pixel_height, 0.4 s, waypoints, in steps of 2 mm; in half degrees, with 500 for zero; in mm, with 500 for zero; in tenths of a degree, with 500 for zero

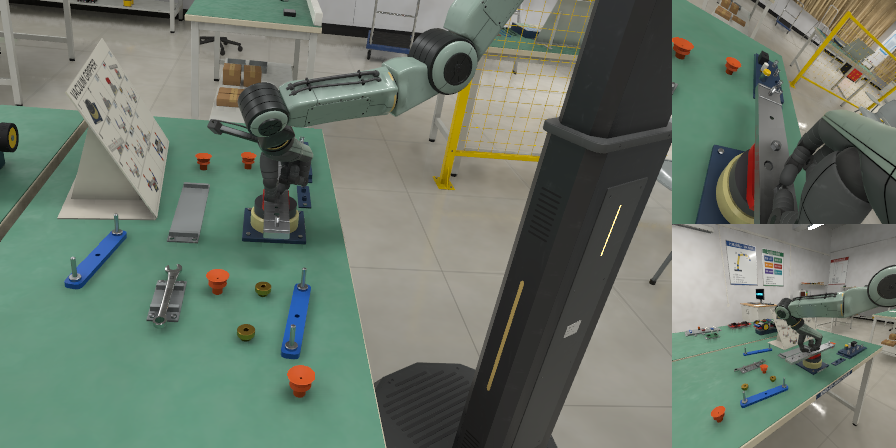R -53 545 1073, 1 100 5, 36 -5 93, 0, tips 22 42 129, 25 68 132, 8 54 76, -13 52 68. Base. Camera 1432, 6 48 87, 99 -11 0

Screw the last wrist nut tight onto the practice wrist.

R278198442499516499500t504525485i505475482m500500500r500500500 B500500500
